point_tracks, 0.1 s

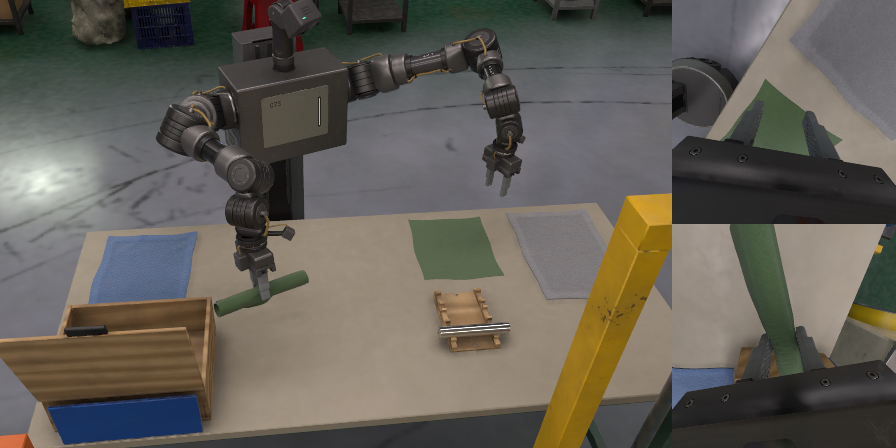R -174 154 1500, 9 87 49, 52 38 -77, 32. L 478 -110 1922, -1 78 63, 52 54 -66, 52. Base. Camera 1259, 1 -78 -63
0: (252.4, 245.3, 1.442)
1: (255.6, 284.2, 1.520)
2: (265.1, 294.4, 1.480)
10: (502.4, 151.9, 1.846)
11: (503.6, 192.1, 1.898)
12: (487.1, 180.0, 1.945)
base: (0.000, 0.000, 0.000)

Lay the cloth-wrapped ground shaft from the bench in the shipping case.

0: (252.3, 243.4, 1.440)
1: (258.5, 285.6, 1.506)
2: (262.2, 289.5, 1.491)
10: (502.4, 151.5, 1.847)
11: (503.6, 191.8, 1.899)
12: (487.1, 179.7, 1.946)
base: (0.006, 0.000, -0.011)
